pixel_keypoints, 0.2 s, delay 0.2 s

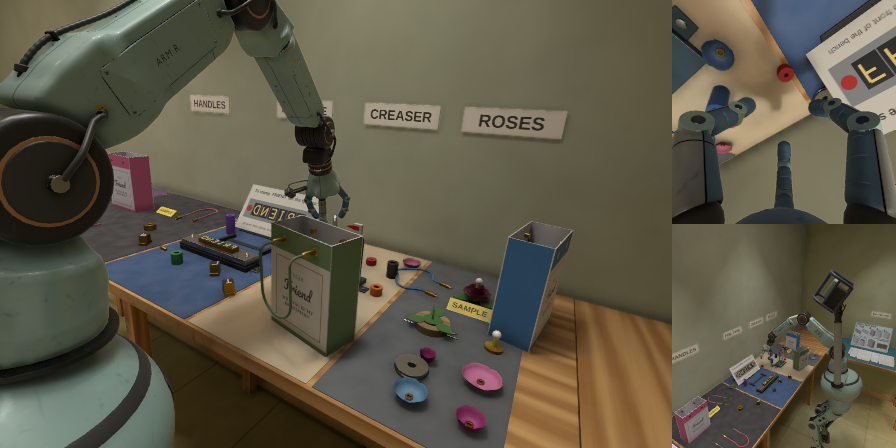R -23 -15 978, 10 80 59, 9 -60 79, 67, tips 0 -45 146, 35 20 146, -34 20 146. Base. Camera 396, 5 -95 -31

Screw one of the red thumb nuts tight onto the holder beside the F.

R521434482526510458521485477t500500500i504503501m495503500 B500500500
